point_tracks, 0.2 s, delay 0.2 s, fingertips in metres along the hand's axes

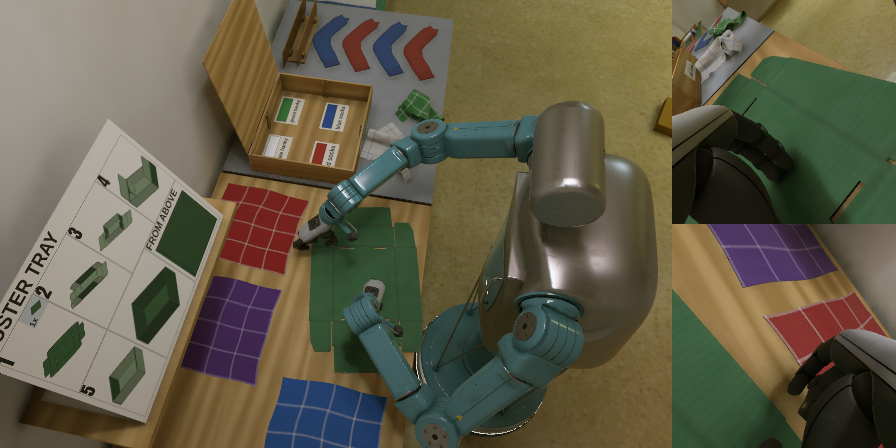R -51 65 1402, 14 50 86, -98 19 5, 28, tips 16 17 107, 16 76 108, 7 44 74. L 98 216 1318, 1 52 86, -22 84 -50, 57, tips 15 -11 124, 22 -83 125, 4 -83 125. Base. Camera 1256, 0 -52 -85
0: (308.9, 225.1, 1.300)
1: (325.3, 244.8, 1.401)
2: (308.6, 247.9, 1.404)
3 thumb: (0.016, 0.017, 0.107)
4 index: (0.016, 0.076, 0.108)
5 middle: (0.007, 0.044, 0.074)
10: (375.1, 286.7, 1.215)
11: (369.5, 319.0, 1.299)
12: (374.9, 292.0, 1.337)
13 thumb: (0.015, -0.011, 0.124)
14 index: (0.022, -0.083, 0.125)
15 middle: (0.004, -0.083, 0.125)
base: (0.000, 0.000, 0.000)

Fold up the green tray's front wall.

0: (307.9, 228.2, 1.315)
1: (323.8, 247.6, 1.416)
2: (308.0, 250.5, 1.419)
3 thumb: (0.017, 0.019, 0.106)
4 index: (0.016, 0.075, 0.108)
5 middle: (0.007, 0.044, 0.073)
10: (374.8, 287.1, 1.217)
11: (369.3, 319.5, 1.300)
12: (374.7, 292.2, 1.339)
13 thumb: (0.015, -0.010, 0.124)
15 middle: (0.004, -0.084, 0.126)
